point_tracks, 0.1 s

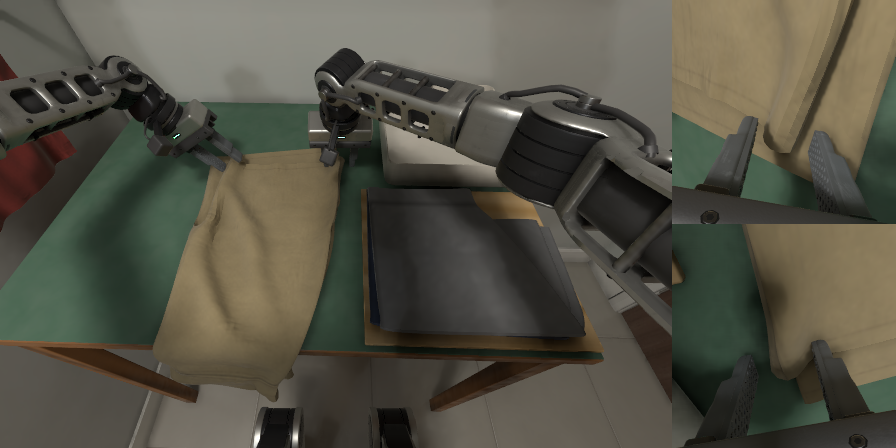R 7 -134 626, -1 37 93, -100 1 -1, 42. L -223 -132 616, 55 42 73, -84 30 46, 40. Base. Head 0 53. Camera 1221, 0 -61 -79
0: (339.4, 119.7, 0.514)
1: (353.2, 159.1, 0.626)
2: (323.3, 159.2, 0.625)
10: (171.9, 120.4, 0.529)
11: (217.3, 164.8, 0.630)
12: (236.9, 153.2, 0.602)
base: (0.000, 0.000, 0.000)
head: (0.000, 0.918)

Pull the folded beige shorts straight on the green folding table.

0: (339.4, 120.2, 0.515)
1: (353.2, 159.4, 0.627)
2: (323.3, 159.5, 0.626)
10: (172.7, 120.9, 0.530)
11: (218.3, 164.9, 0.630)
12: (237.0, 153.9, 0.604)
head: (0.002, 0.916)
